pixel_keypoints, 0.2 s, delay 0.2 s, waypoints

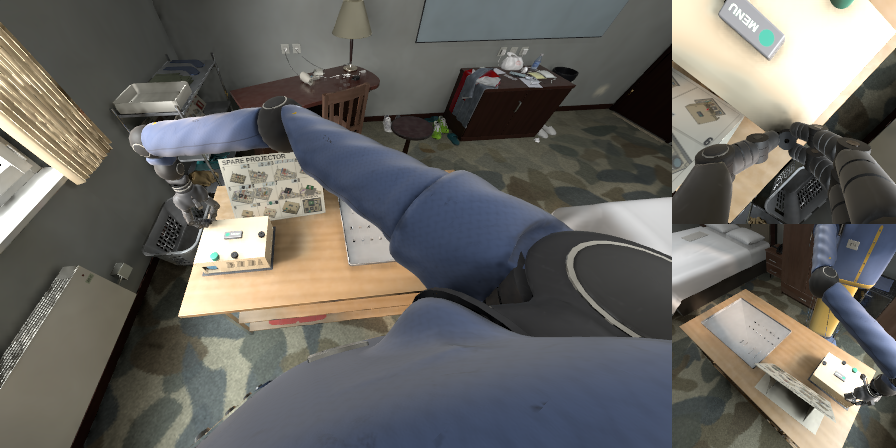R -530 -19 925, 0 60 80, -74 54 -41, 12, tips 0 -17 176, 15 17 177, -15 17 178. Base. Head -26 53. Camera 1649, 0 -60 -80

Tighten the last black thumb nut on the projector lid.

R356462496373491492369493502t500518491i500487495m500486495 B500500500 E501500
